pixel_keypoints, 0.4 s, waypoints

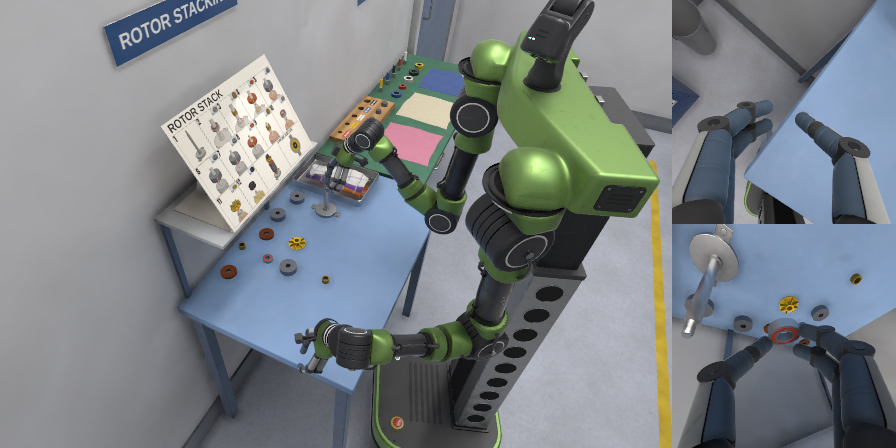R -22 -132 1482, -44 79 42, 29 57 -76, 24, tips 0 -21 145, 12 24 147, -12 17 145. L -79 343 1143, -49 59 64, -13 -78 62, 24, tips 0 21 146, 12 -20 147, -12 -20 146. Base. Camera 1153, 2 -71 -70

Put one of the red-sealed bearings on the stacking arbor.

R505366539488408534490414542t500504499i500490497m500501500 L490668500t500500500i500500500m500501500 B500500500
